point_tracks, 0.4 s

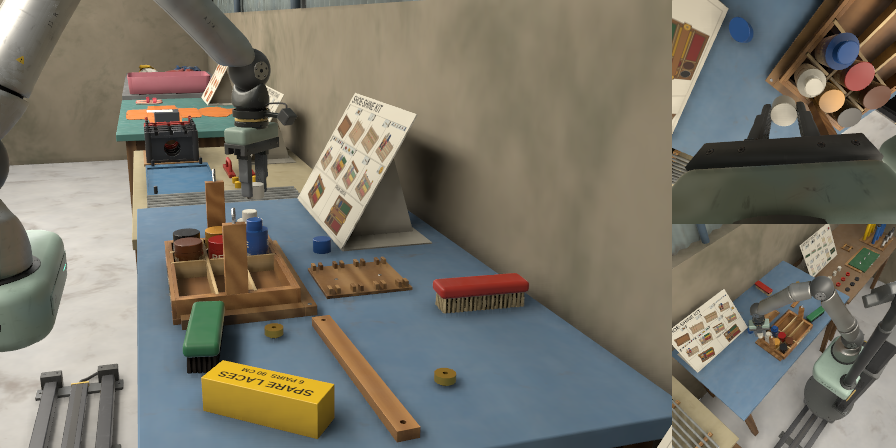R -157 -69 1341, 1 96 29, -50 25 -83, 35. Base. Camera 441, 0 -96 -28
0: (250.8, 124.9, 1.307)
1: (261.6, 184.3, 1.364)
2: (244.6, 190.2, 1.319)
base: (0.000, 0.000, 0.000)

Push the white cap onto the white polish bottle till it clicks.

0: (245.8, 120.6, 1.258)
1: (255.5, 183.0, 1.311)
2: (240.8, 187.9, 1.274)
